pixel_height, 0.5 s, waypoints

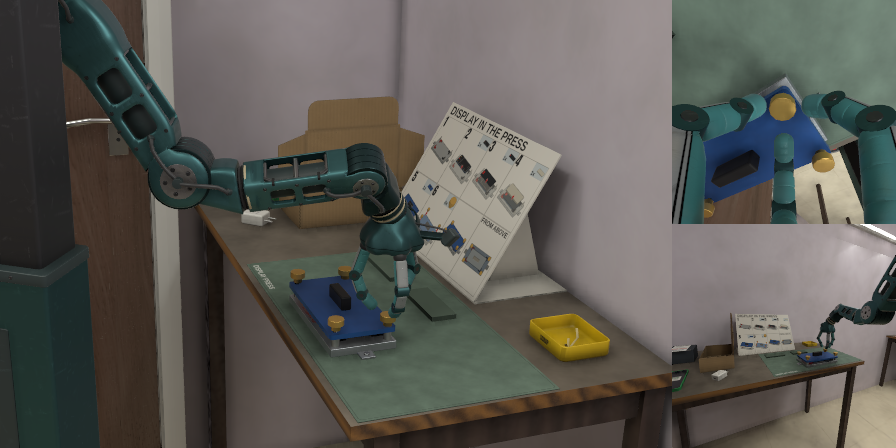R 97 654 1454, 0 100 0, -69 0 -73, 35, tips 0 -26 152, 22 13 152, -23 13 152. Base. Camera 731, 1 34 94, 100 -2 0

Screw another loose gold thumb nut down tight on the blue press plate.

R390260148500500500501t500500501i500501501m500500500
